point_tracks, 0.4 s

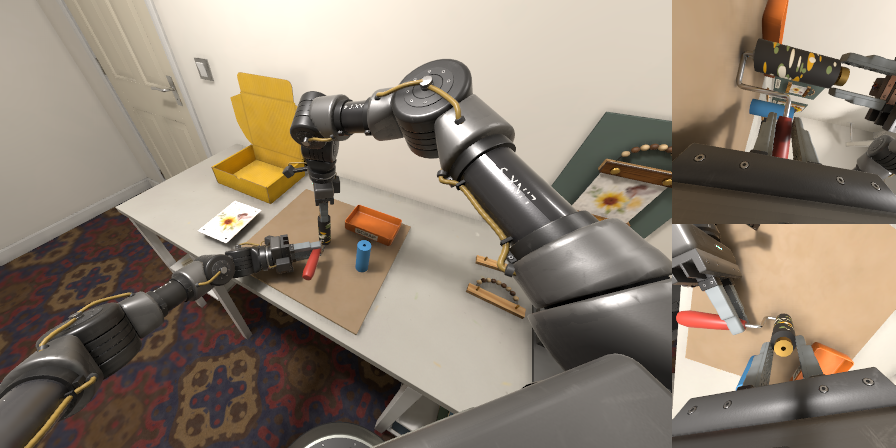R -36 -32 703, 0 72 69, -13 -69 71, 33. L -55 71 695, 98 -15 16, 0 -72 -69, 22. Base. Head -16 44. Camera 1413, 0 -72 -69
0: (321.1, 176.4, 0.620)
1: (323.6, 218.1, 0.684)
2: (321.8, 206.1, 0.722)
10: (272.7, 255.4, 0.676)
11: (315.3, 243.3, 0.680)
12: (316.0, 252.8, 0.709)
base: (0.000, 0.000, 0.000)
head: (-0.277, 0.768)

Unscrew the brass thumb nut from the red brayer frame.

0: (321.1, 176.8, 0.620)
1: (315.6, 216.5, 0.690)
2: (329.4, 208.1, 0.716)
10: (272.7, 255.4, 0.675)
11: (315.4, 245.8, 0.687)
12: (315.8, 250.3, 0.701)
